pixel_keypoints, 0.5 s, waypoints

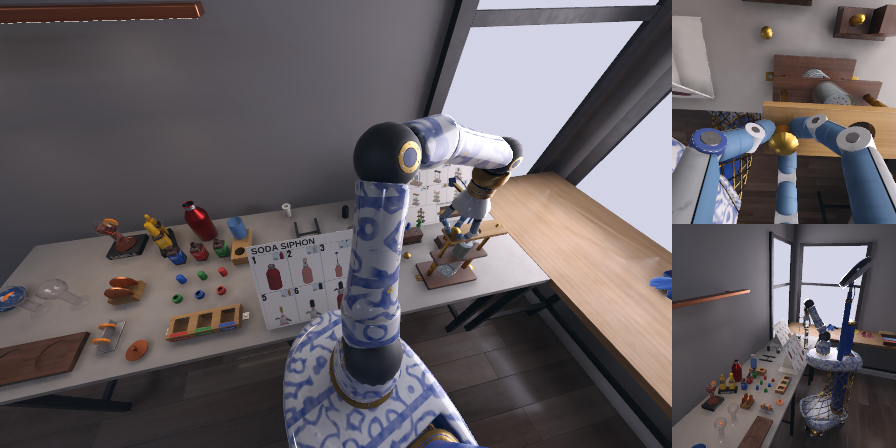R 356 20 669, 0 67 74, 97 19 -17, 19, tips 0 -18 146, 16 5 145, -14 12 146. Base. Camera 789, 0 -67 -75

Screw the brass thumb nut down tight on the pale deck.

R636464498614506498622510499t500518490i474499487m519475483 B500500500
